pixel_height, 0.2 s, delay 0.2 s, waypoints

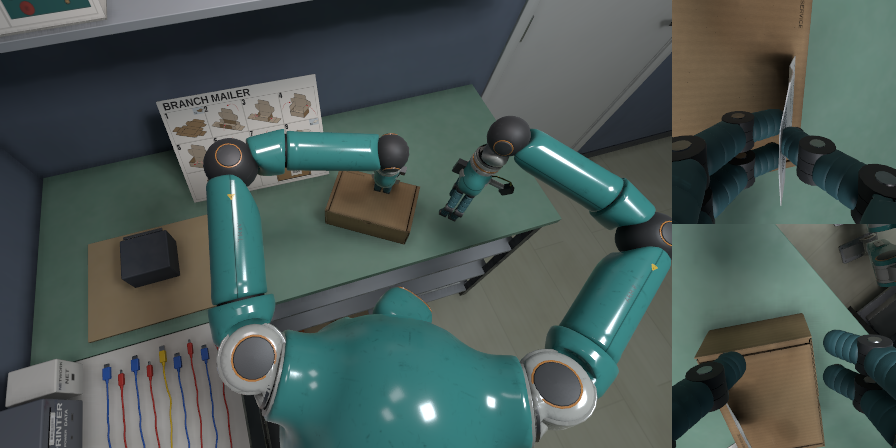R 284 740 443, -15 99 0, -39 -6 -92, 46, tips 0 -32 146, 12 31 147, -12 31 147. L 139 777 537, 11 91 39, 25 -41 88, 0, tips 0 5 144, 12 -7 146, -12 -6 146. Base. Camera 959, 1 89 46, 100 -1 0

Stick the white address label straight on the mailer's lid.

R421197156504493525465t500515495i500487498m500487497 L380195133492500502500t500473482i500524486m500524486 B500500500
